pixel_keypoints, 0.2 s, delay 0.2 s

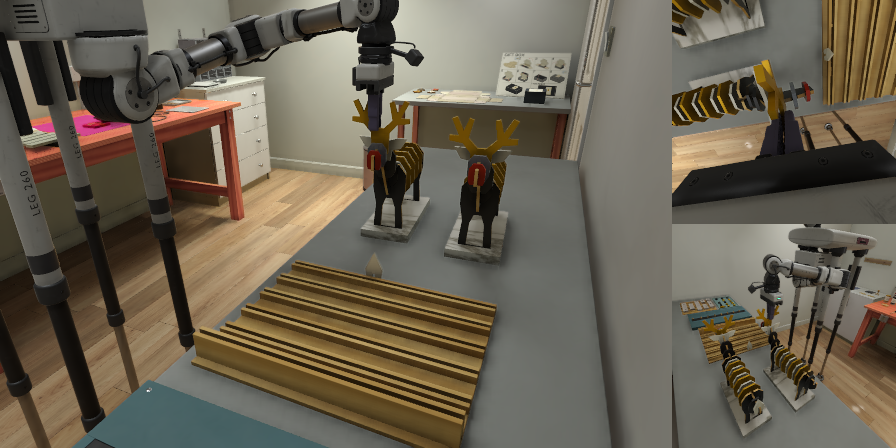R 81 -209 944, 2 91 40, -37 38 -85, 5. Base. Camera 493, -2 -91 -41

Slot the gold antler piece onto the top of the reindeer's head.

R541266513539355507537357512 B500500500
